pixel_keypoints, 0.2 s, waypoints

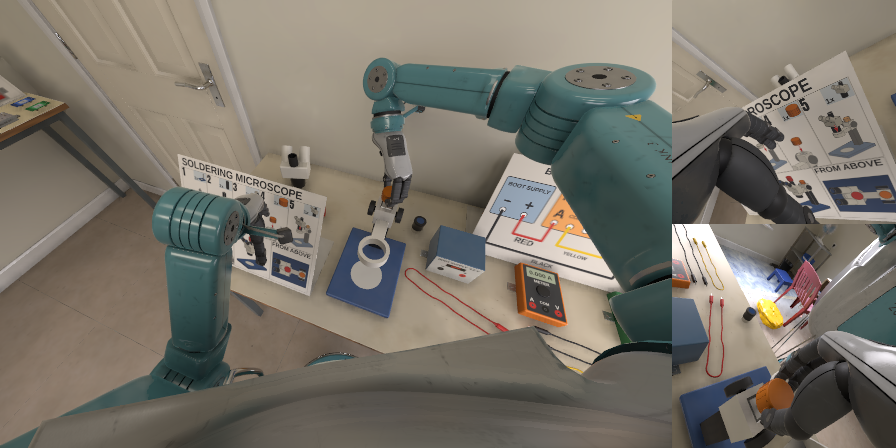R 127 -72 528, 1 57 82, 16 81 -57, 28, tips 15 24 124, 21 68 125, 4 67 125. L -154 22 477, 0 57 82, 16 81 -56, 96, tips 15 12 123, 21 -106 124, 4 -106 125. Base. Camera 646, 0 -57 -82

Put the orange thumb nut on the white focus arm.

R565390506551446497555462513t502518495i499487496m500494498 L407457500 B500500500
